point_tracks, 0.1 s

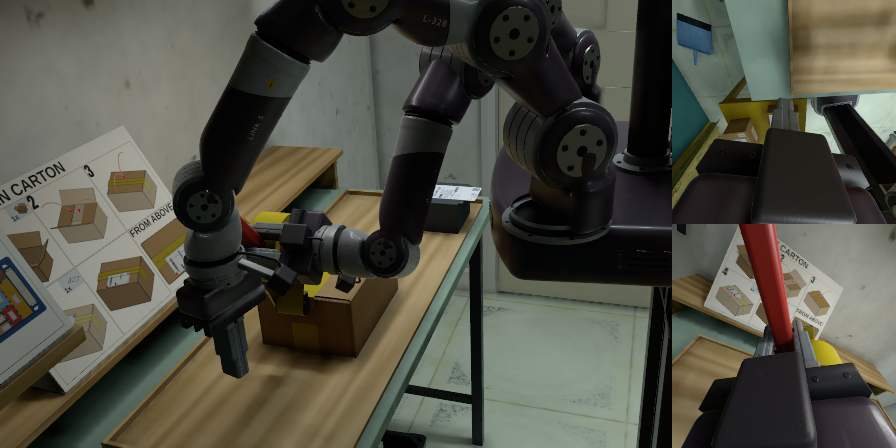R -131 27 1075, -92 -6 39, 21 -91 36, 26. L -123 170 903, 10 90 42, 59 -39 71, 0. Base. Camera 740, -9 -91 -41
0: (319.9, 247.4, 1.028)
1: (240.2, 256.5, 1.066)
2: (248.4, 227.1, 1.083)
10: (217.5, 277.0, 0.853)
11: (239.3, 359.0, 0.910)
12: (228.0, 367.6, 0.896)
base: (0.000, 0.000, 0.000)

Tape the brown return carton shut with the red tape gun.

0: (317.1, 209.1, 1.031)
1: (238.2, 215.0, 1.070)
2: (245.2, 193.0, 1.085)
10: (218.0, 276.4, 0.853)
11: (239.9, 358.4, 0.910)
12: (228.4, 367.1, 0.896)
